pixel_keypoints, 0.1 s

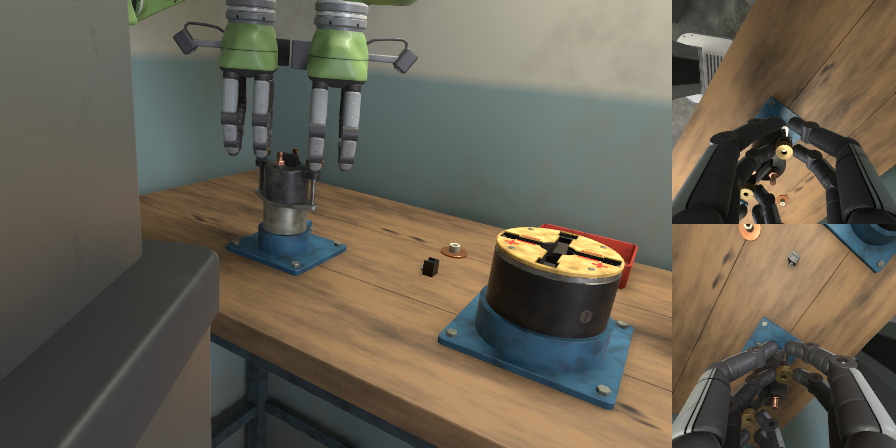R -7 -79 627, -8 94 33, 3 34 -94, 6, tips 18 -13 145, 18 9 144, -18 17 146, -18 -17 146. L -114 -103 668, -7 94 34, -3 -34 94, 6, tips 18 12 145, 18 -10 145, -18 -16 146, -18 17 147. Camera 274, 7 -94 -34

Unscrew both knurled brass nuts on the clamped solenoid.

R499249510489397504495403516t500506497i500492496m500485494r500516494 L414237492411381486414385497t500494497i500508496m500514494r500484493
